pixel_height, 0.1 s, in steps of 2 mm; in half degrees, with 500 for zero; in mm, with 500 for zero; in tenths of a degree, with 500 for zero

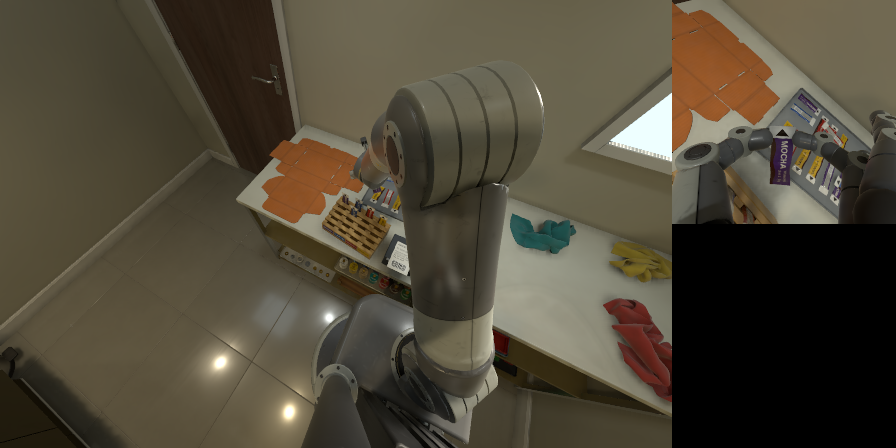R 138 638 608, 15 71 69, 95 -30 11, 23, tips 0 -26 158, 30 113 165, 0 20 160, -30 114 166. Base. Camera 1659, 0 87 50, 100 0 0

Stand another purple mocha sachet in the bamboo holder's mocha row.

R366165527524522504496t500501500m500498499r500500500 B500500500
